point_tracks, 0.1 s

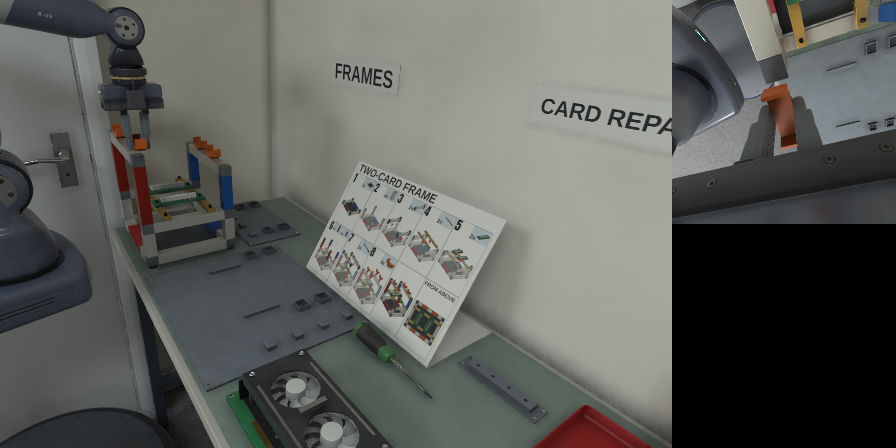R -419 -171 904, -4 92 40, 82 -20 54, 21. Base. Camera 547, 5 -91 -41
0: (128.8, 83.2, 0.856)
1: (127.0, 143.4, 0.893)
2: (147.7, 141.6, 0.915)
base: (0.000, 0.000, 0.000)

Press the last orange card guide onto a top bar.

0: (124.0, 76.2, 0.892)
1: (127.4, 133.8, 0.936)
2: (137.2, 133.1, 0.946)
